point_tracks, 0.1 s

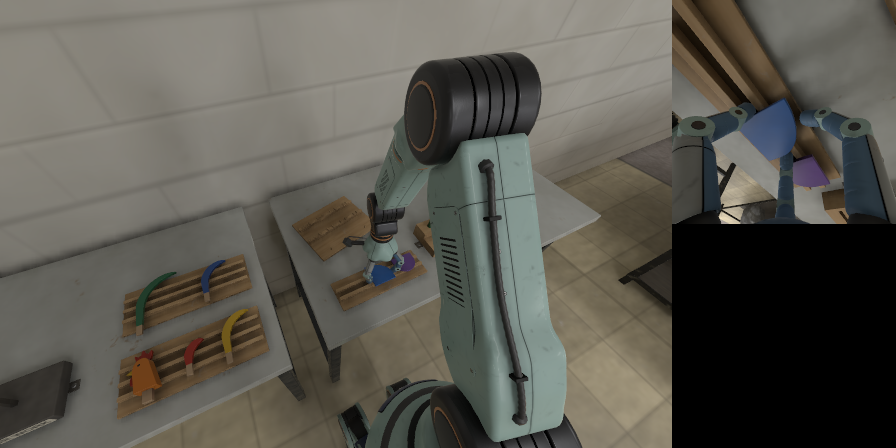R 125 136 794, 4 71 71, 59 -59 56, 64, tips 0 -45 147, 25 15 144, -38 26 146. Base. Camera 720, 0 -64 -76
0: (379.6, 241.9, 0.710)
1: (369.3, 277.7, 0.771)
2: (383.2, 258.8, 0.818)
3: (0.000, -0.045, 0.147)
4: (0.025, 0.015, 0.144)
5: (-0.038, 0.026, 0.146)
base: (0.000, 0.000, 0.000)

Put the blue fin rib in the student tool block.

0: (380.0, 240.3, 0.704)
1: (370.8, 274.7, 0.770)
2: (382.4, 259.1, 0.808)
3: (0.000, -0.035, 0.145)
4: (0.025, 0.014, 0.144)
5: (-0.028, 0.012, 0.144)
